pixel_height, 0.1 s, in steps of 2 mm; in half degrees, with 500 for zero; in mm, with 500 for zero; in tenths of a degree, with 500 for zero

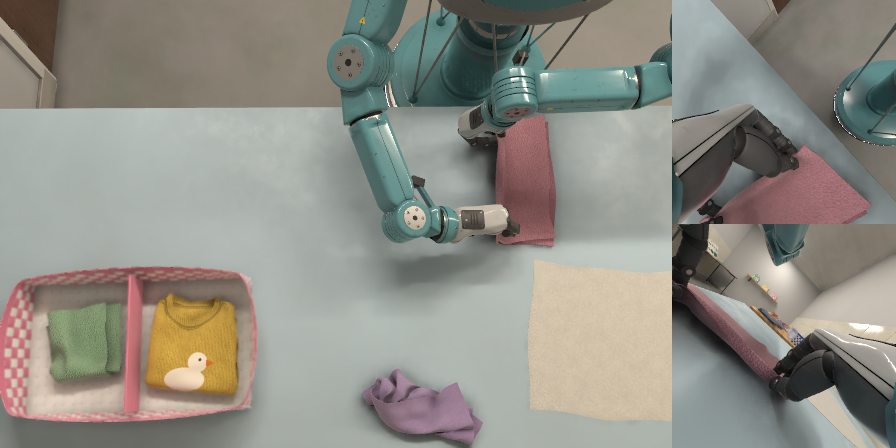R 308 1239 292, 53 85 0, 85 -53 1, 0, tips 17 36 124, 22 51 126, 3 50 126. L 300 1238 477, 53 85 1, 85 -53 2, 0, tips 14 -33 125, 21 -47 125, 3 -46 124. Base. Camera 2042, 0 97 23, 100 0 0

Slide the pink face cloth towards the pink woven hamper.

R499227400500500500500t501530486i495477488m502489494 L488133401500500500500t505464484i497520489m502507496
